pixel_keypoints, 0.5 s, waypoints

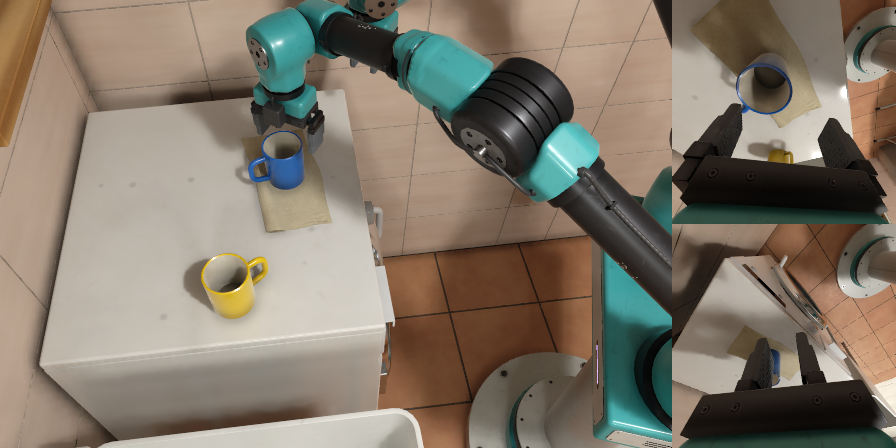R 57 -307 1107, 1 59 81, 89 37 -28, 31. L -82 -162 1053, 3 60 80, 89 36 -29, 94. Camera 898, -3 -59 -80

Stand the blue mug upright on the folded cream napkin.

R532168500 L457280468491378470434347471
